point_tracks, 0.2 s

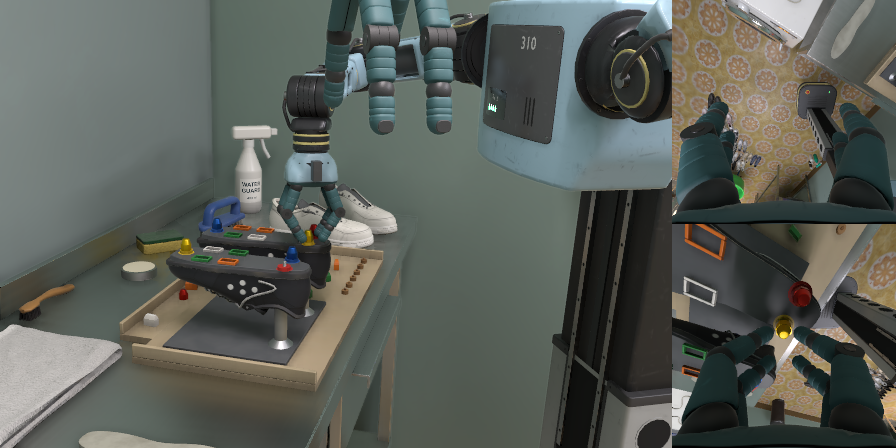R -42 14 1125, -1 98 20, 97 -3 23, 20, tips 19 -18 131, 19 18 131, -19 17 131, -19 -18 131. L 31 -87 480, -3 96 28, -23 -28 93, 112, tips 19 66 131, 19 -66 131, -19 -66 131, -19 66 131. Base. Camera 1413, 3 -96 -28
0: (310.0, 158.7, 1.101)
1: (297.7, 231.6, 1.121)
2: (321.2, 230.8, 1.130)
3: (0.019, -0.018, 0.131)
4: (0.019, 0.018, 0.131)
5: (-0.019, 0.017, 0.131)
6: (-0.019, -0.018, 0.131)
10: (388.7, -85.7, 0.446)
11: (355.2, 89.9, 0.541)
12: (410.6, 111.8, 0.419)
13: (0.019, 0.066, 0.131)
14: (0.019, -0.066, 0.131)
15: (-0.019, -0.066, 0.131)
16: (-0.019, 0.066, 0.131)
base: (0.000, 0.000, 0.000)

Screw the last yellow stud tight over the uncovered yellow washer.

0: (312.5, 158.1, 1.104)
1: (307.1, 232.4, 1.116)
2: (323.5, 227.7, 1.145)
3: (0.018, -0.018, 0.131)
6: (-0.019, -0.017, 0.131)
10: (389.0, -85.7, 0.446)
11: (355.5, 89.8, 0.541)
12: (410.9, 111.6, 0.419)
